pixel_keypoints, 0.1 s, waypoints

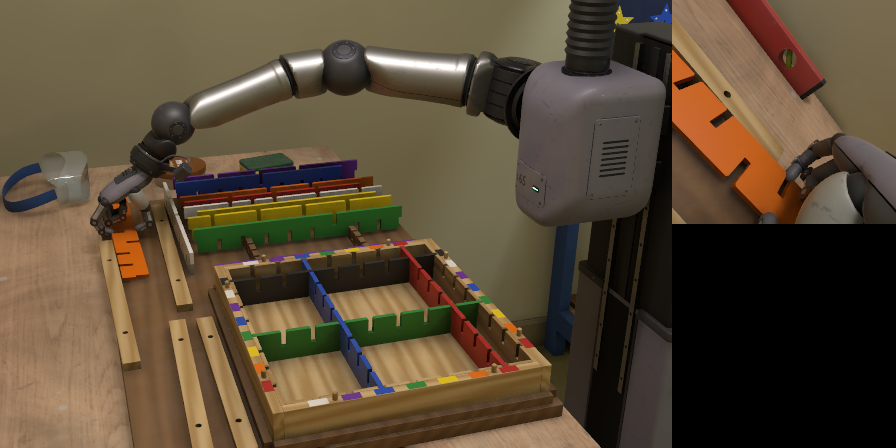R -345 18 1475, 1 91 41, -95 14 -27, 21, tips 14 16 91, 14 61 91, 5 37 55, -8 36 48. Base. Camera 636, 0 -92 -40

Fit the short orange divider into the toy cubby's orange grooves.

R281403495300506493278508496t500502499i501495499m500499502r500499501 B501501500
